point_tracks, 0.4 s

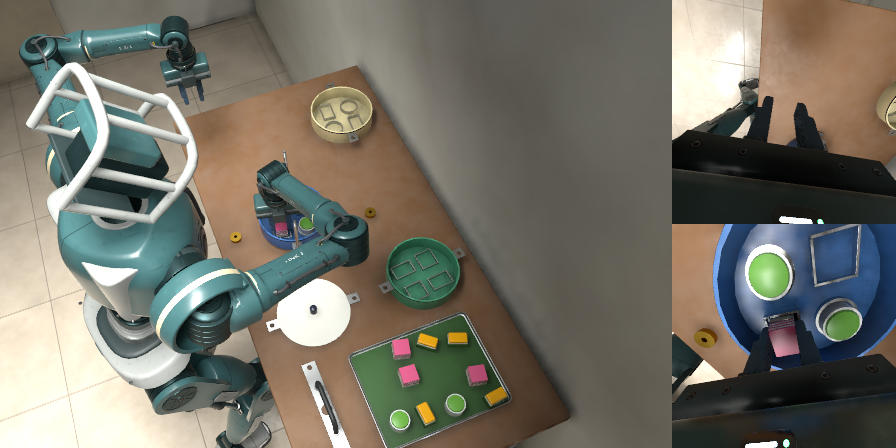R -142 1 1646, 1 53 85, 99 -14 7, 29. L -367 -327 1641, 1 54 84, 95 -27 16, 28. Base. Camera 1435, -1 -53 -85
0: (275.8, 197.2, 1.544)
1: (270.5, 224.7, 1.644)
2: (289.4, 222.0, 1.648)
10: (182.6, 61.2, 1.540)
11: (201.7, 94.0, 1.645)
12: (183.3, 98.5, 1.637)
base: (0.000, 0.000, 0.000)

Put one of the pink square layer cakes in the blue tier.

0: (276.0, 198.7, 1.550)
1: (271.0, 226.0, 1.650)
2: (289.2, 223.4, 1.653)
